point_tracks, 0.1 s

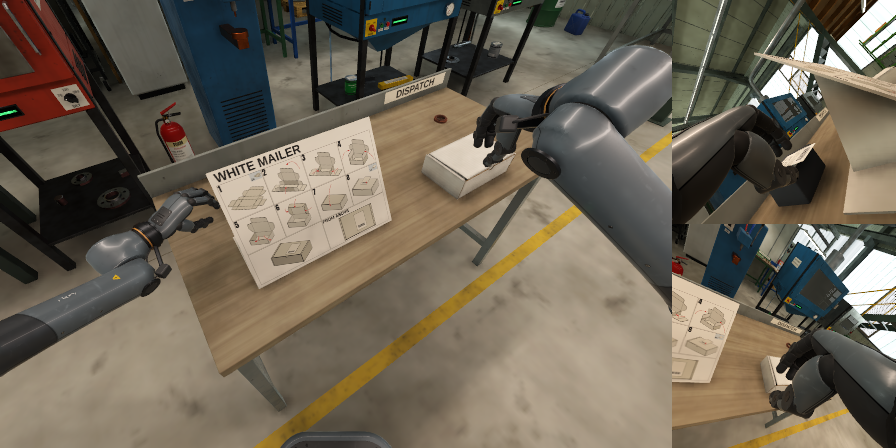R 267 -131 519, 0 47 88, 1 -88 47, 26, tips 17 26 124, 25 68 124, 6 69 124, -15 69 121. L -318 -29 741, 38 -4 92, -34 92 18, 24, tips 17 -26 124, 25 -67 124, 6 -67 125, -14 -68 121. Base. Head 0 50. Camera 1464, 0 -64 -77
0: (525.0, 89.6, 0.413)
1: (489.2, 158.9, 0.508)
2: (483.1, 139.0, 0.530)
3: (0.017, 0.026, 0.124)
4: (0.025, 0.068, 0.124)
5: (0.006, 0.069, 0.124)
6: (-0.015, 0.069, 0.121)
10: (165.8, 211.3, 0.630)
11: (206.8, 219.4, 0.745)
12: (211.5, 203.2, 0.737)
13: (0.017, -0.026, 0.124)
14: (0.025, -0.067, 0.124)
15: (0.006, -0.067, 0.125)
16: (-0.014, -0.068, 0.121)
base: (0.000, 0.000, 0.000)
head: (0.002, 0.872)

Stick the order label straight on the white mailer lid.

0: (525.0, 89.7, 0.413)
1: (489.2, 159.0, 0.508)
2: (483.1, 139.1, 0.530)
3: (0.017, 0.025, 0.124)
10: (176.7, 214.7, 0.660)
11: (216.7, 219.9, 0.773)
12: (221.0, 204.5, 0.762)
16: (-0.015, -0.068, 0.121)
